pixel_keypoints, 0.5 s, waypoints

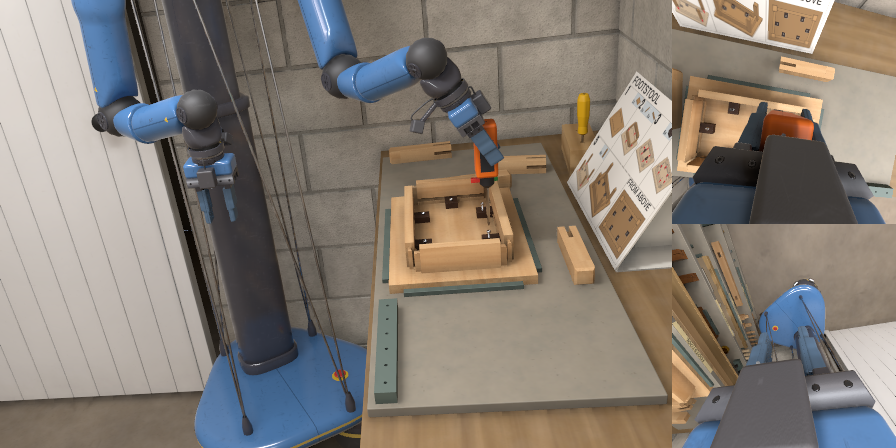R -234 -19 1429, 13 89 44, -99 9 13, 40. L 301 -139 1347, 61 73 31, -8 45 -89, 46. Base. Camera 753, -13 -89 -44

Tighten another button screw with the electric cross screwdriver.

R373403500 L620328504656408508653392501 B500500500
